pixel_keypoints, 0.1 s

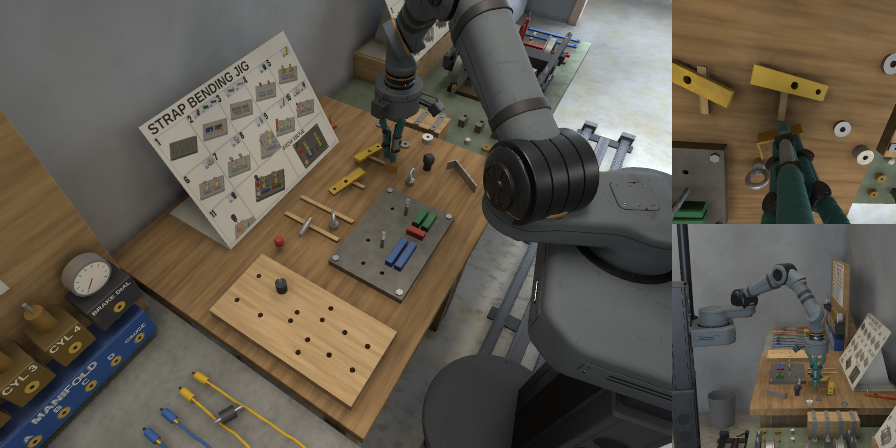R 136 -172 1043, 2 64 77, -28 -74 62, 7. Base. Camera 741, -2 -63 -77

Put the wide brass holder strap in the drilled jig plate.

R561319477557388481554379477 B500500500
